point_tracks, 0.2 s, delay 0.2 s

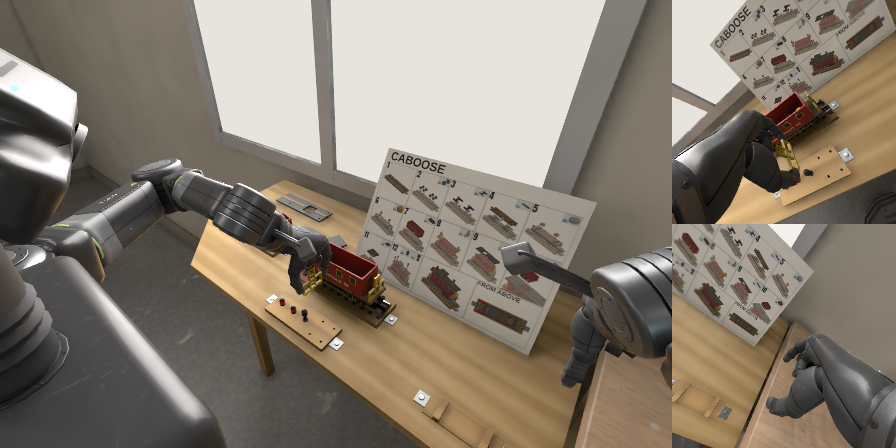R 300 162 433, 3 82 56, 64 -45 62, 41, tips 15 8 124, 15 85 125, 7 43 74, -10 40 66, -22 39 60. L -46 105 669, 3 82 57, -64 45 -62, 31, tips 15 -15 124, 15 -77 125, 6 -45 65, -10 -42 57, -22 -41 52. Base. Camera 586, -3 -82 -56
0: (617.2, 283.4, 0.365)
1: (570.9, 371.0, 0.414)
2: (581.3, 337.5, 0.452)
3: (0.015, 0.008, 0.124)
4: (0.015, 0.085, 0.125)
5: (0.007, 0.043, 0.074)
6: (-0.010, 0.040, 0.066)
7: (-0.022, 0.039, 0.060)
10: (306.1, 226.6, 0.601)
11: (301.7, 285.0, 0.654)
12: (320.0, 270.3, 0.685)
13: (0.015, -0.015, 0.124)
14: (0.015, -0.077, 0.125)
15: (0.006, -0.045, 0.065)
16: (-0.010, -0.042, 0.057)
17: (-0.022, -0.041, 0.052)
base: (0.000, 0.000, 0.000)

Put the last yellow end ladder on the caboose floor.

0: (616.5, 283.1, 0.365)
1: (570.4, 370.9, 0.414)
2: (581.0, 337.2, 0.452)
3: (0.014, 0.008, 0.124)
6: (-0.010, 0.040, 0.065)
7: (-0.021, 0.039, 0.059)
10: (299.5, 167.2, 0.606)
11: (298.5, 228.1, 0.663)
12: (311.6, 219.5, 0.685)
13: (0.016, -0.022, 0.123)
14: (0.016, -0.070, 0.124)
15: (0.006, -0.044, 0.065)
16: (-0.011, -0.042, 0.057)
17: (-0.021, -0.041, 0.052)
